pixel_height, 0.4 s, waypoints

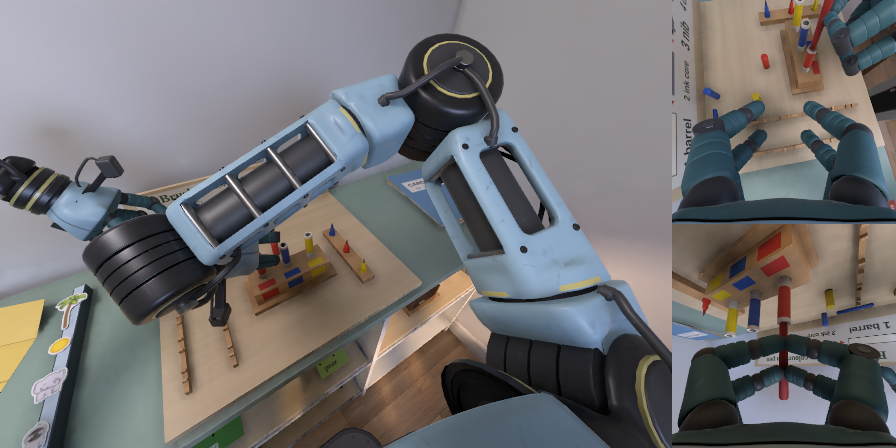R -150 305 279, -1 69 73, -100 1 -2, 0, tips 19 -6 108, 19 7 108, -19 8 109, -19 -9 109. L -298 287 286, 57 79 22, 36 0 -93, 39, tips 19 28 131, 19 -28 131, -19 -28 131, -19 28 131. Base. Camera 471, 0 67 75, 100 0 0

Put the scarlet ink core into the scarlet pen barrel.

R256260127500500500500t500500499i500499499m500497498r500503498 L165236184499499501499t500500500i500500500m500500500r500500500 B500500500
